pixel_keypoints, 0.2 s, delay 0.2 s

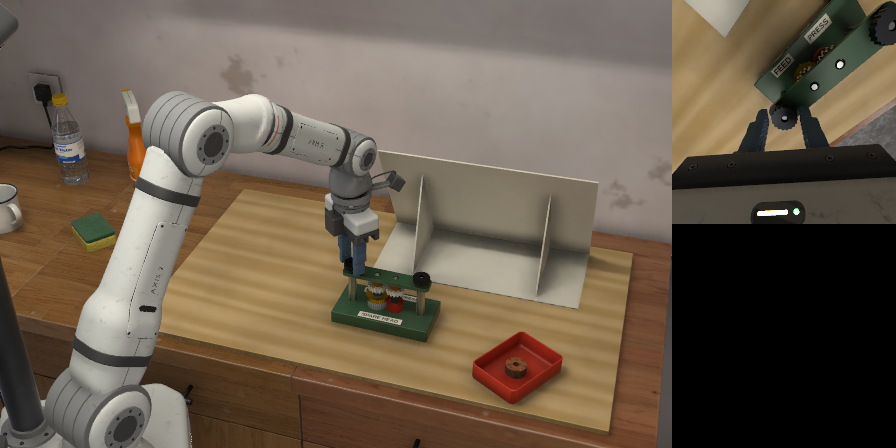R 29 67 1633, 2 83 55, 49 47 -73, 37. Base. Camera 1077, -2 -83 -55

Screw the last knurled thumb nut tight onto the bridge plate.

R514470500509547496521562504 B500500500
